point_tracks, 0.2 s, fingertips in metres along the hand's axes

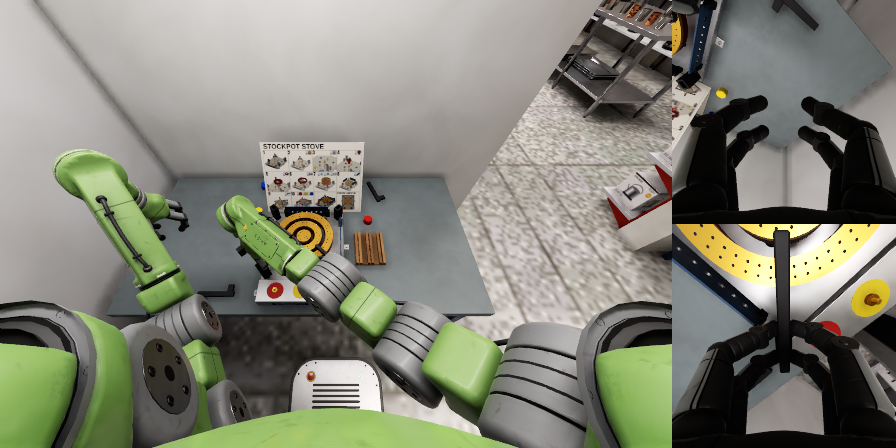R -240 119 781, 1 57 82, 71 58 -40, 5, tips 18 -10 146, 18 11 146, -18 11 146, -18 -10 146. L -449 8 623, -15 36 92, -83 46 -31, 34, tips 18 25 146, 18 -25 146, -18 -25 146, -18 25 146. Base. Head 0 55. Camera 842, 0 -57 -82
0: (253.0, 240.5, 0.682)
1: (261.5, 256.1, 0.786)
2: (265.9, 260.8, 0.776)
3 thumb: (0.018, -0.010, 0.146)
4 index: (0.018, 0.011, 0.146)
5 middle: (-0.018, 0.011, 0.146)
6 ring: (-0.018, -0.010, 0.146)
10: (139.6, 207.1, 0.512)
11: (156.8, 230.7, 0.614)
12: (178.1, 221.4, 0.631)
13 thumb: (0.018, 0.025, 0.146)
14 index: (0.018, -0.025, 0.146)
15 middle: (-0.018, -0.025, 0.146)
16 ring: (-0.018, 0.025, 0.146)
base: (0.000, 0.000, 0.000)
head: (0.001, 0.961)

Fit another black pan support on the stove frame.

0: (253.2, 241.1, 0.686)
1: (262.2, 257.0, 0.789)
2: (265.7, 260.8, 0.781)
3 thumb: (0.018, 0.019, 0.127)
4 index: (0.018, -0.031, 0.115)
5 middle: (-0.018, -0.031, 0.115)
6 ring: (-0.018, 0.031, 0.115)
16 ring: (-0.018, 0.024, 0.146)
